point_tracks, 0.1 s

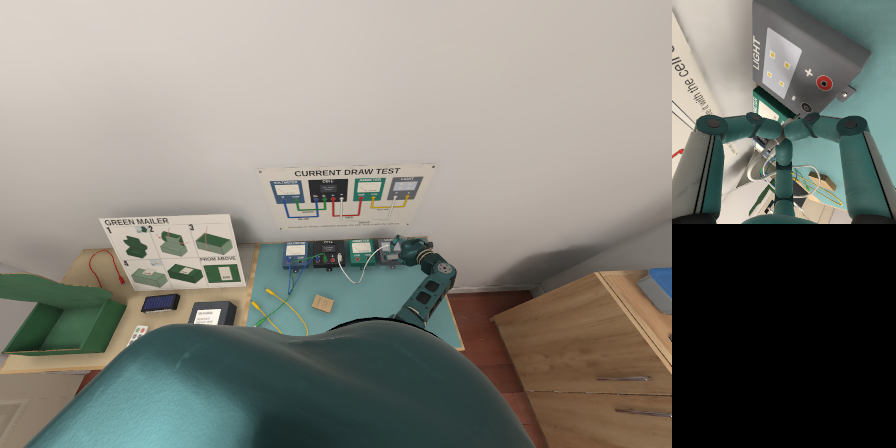R 205 110 870, -53 10 84, -19 95 -24, 8, tips 0 -12 136, 8 5 135, -13 8 136. Base. Head 31 54. Camera 847, 0 -58 -81
0: (413.3, 251.4, 0.769)
1: (388.3, 247.7, 0.873)
2: (387.3, 254.9, 0.867)
3: (0.000, -0.012, 0.136)
4: (0.008, 0.005, 0.135)
5: (-0.013, 0.008, 0.136)
base: (0.000, 0.000, 0.000)
head: (0.549, 0.949)

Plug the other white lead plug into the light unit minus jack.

0: (413.3, 251.3, 0.769)
1: (388.1, 248.7, 0.873)
2: (387.4, 253.8, 0.868)
3: (0.000, -0.004, 0.130)
4: (0.008, 0.005, 0.136)
5: (-0.003, -0.001, 0.127)
head: (0.548, 0.949)
